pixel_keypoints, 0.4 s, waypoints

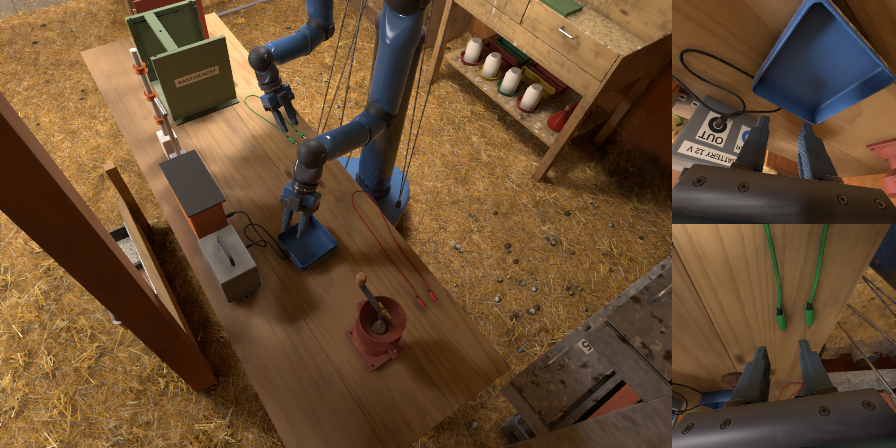R -155 -327 1438, 33 77 55, 69 -59 42, 36. L -116 14 1185, -25 84 47, 90 38 -20, 36. Base. Camera 1102, 4 -55 -84

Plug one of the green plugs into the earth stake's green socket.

R438301500 L483464490487527491467520487 B500500500
